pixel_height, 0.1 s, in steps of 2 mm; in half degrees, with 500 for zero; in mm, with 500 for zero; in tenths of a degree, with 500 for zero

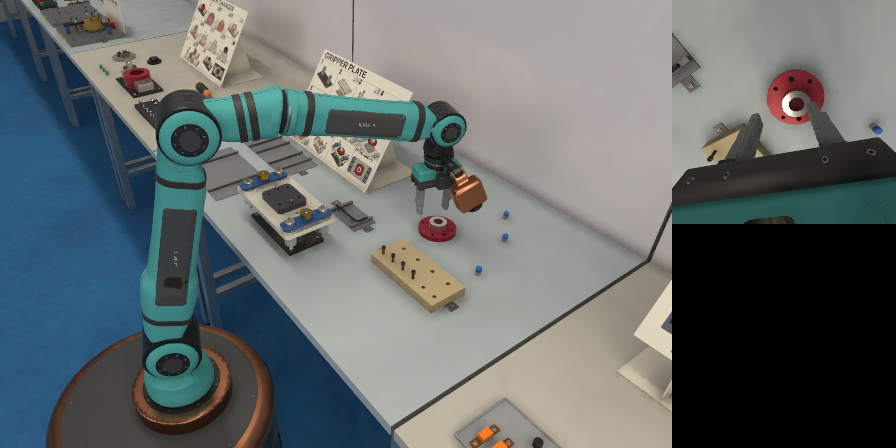R 233 774 1117, 0 100 0, 95 0 32, 60. Base. Camera 1700, 0 59 80, 100 1 0

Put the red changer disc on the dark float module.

R439210456500502499500 B500500500
